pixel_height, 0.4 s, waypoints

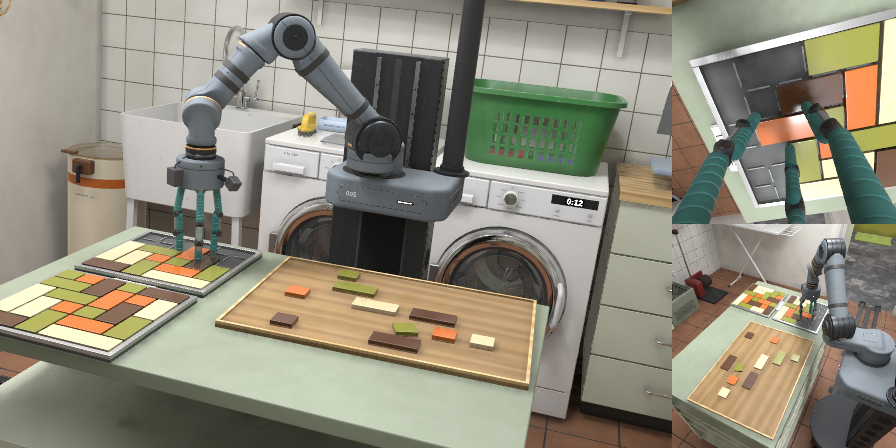R -249 544 1622, 1 100 0, 21 0 -98, 68. Camera 573, 3 27 96, 100 -9 0

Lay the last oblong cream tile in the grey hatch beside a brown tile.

R201241045500498500503
